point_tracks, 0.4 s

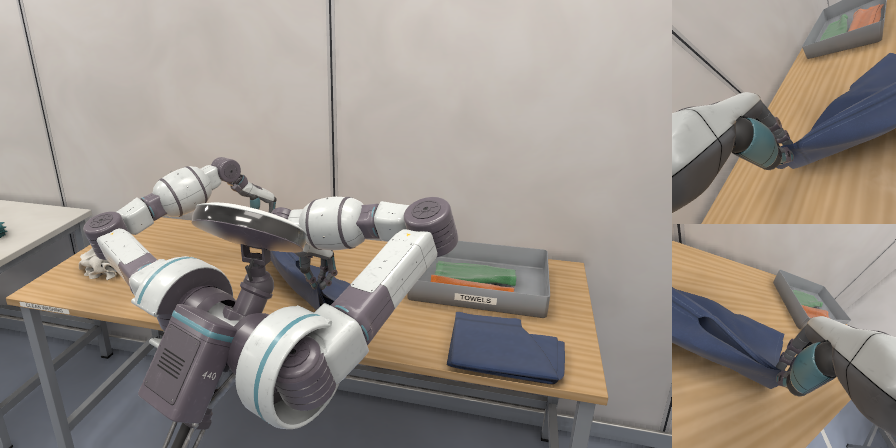R -57 180 1794, 2 92 39, 88 -21 44, 0, tips 22 50 152, 30 70 154, 6 68 153. L -259 1 2118, 3 92 40, -88 21 -43, 0, tips 23 -46 154, 31 -67 156, 6 -65 155. Base. Camera 1799, -2 -92 -40
0: (314.9, 246.4, 1.747)
1: (313.4, 282.6, 1.789)
2: (319.2, 281.0, 1.798)
3: (0.022, 0.050, 0.152)
4: (0.030, 0.070, 0.154)
5: (0.006, 0.068, 0.153)
10: (260.9, 192.1, 2.070)
11: (261.0, 223.8, 2.114)
12: (266.1, 222.6, 2.122)
13: (0.023, -0.046, 0.154)
14: (0.031, -0.067, 0.156)
15: (0.006, -0.065, 0.155)
base: (0.000, 0.000, 0.000)

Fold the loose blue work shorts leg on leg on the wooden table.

0: (312.0, 247.8, 1.743)
1: (310.5, 284.1, 1.786)
2: (316.4, 282.5, 1.794)
3: (0.023, 0.062, 0.148)
4: (0.029, 0.059, 0.150)
5: (0.006, 0.067, 0.153)
10: (258.0, 193.2, 2.067)
11: (258.1, 225.0, 2.110)
12: (263.3, 223.8, 2.118)
13: (0.023, -0.067, 0.147)
14: (0.029, -0.052, 0.150)
15: (0.006, -0.060, 0.152)
